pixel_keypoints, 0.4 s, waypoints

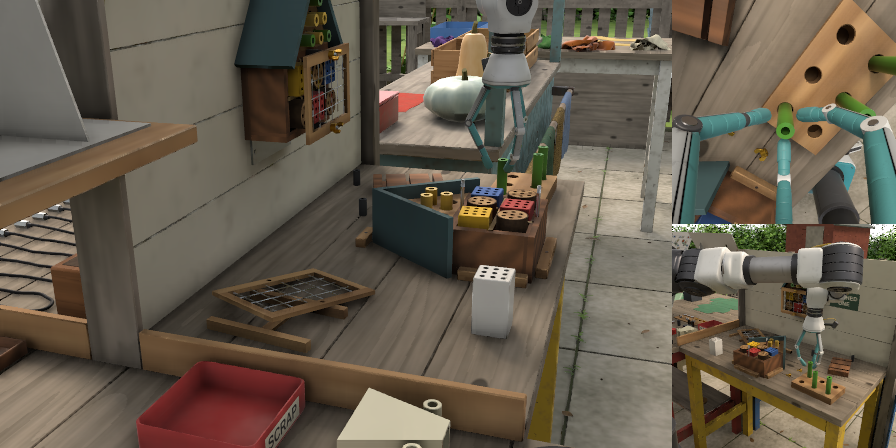R 308 -112 1419, 2 94 33, 96 7 -26, 32, tips 0 -22 200, 20 11 199, -19 11 200. Base. Camera 1310, -2 -94 -34

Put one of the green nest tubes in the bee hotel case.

R667313500652408499676410501t500505500i496498500m505497500 B500500500
